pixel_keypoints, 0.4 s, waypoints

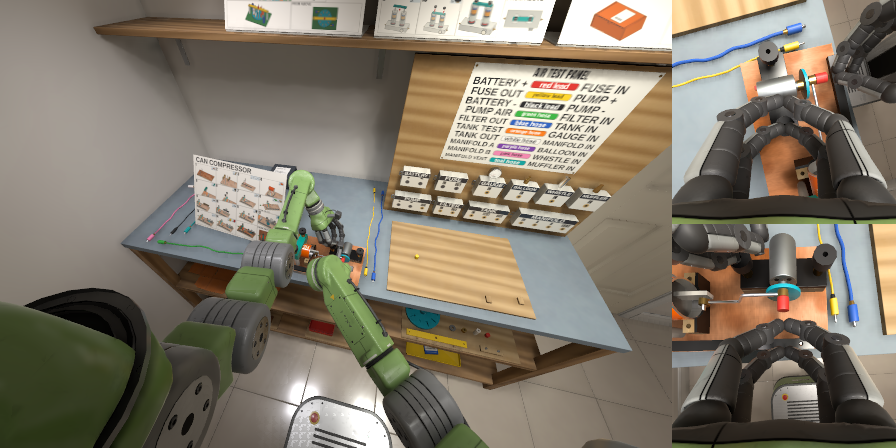R 12 163 804, 14 18 97, 96 20 -18, 0, tips 18 -6 146, 18 7 146, -18 7 146, -18 -6 146. L 0 66 859, 43 76 49, -49 65 -58, 0, tips 18 5 146, 18 -8 146, -18 -5 145, -18 8 145. Base. Camera 773, 0 -67 -74

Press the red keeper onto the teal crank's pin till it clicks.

R497570501500568501505570501t500502499i500496498m500497499r500503498 L484494514498533512500528512t500497499i500504499m500502499r500495499 B500500500
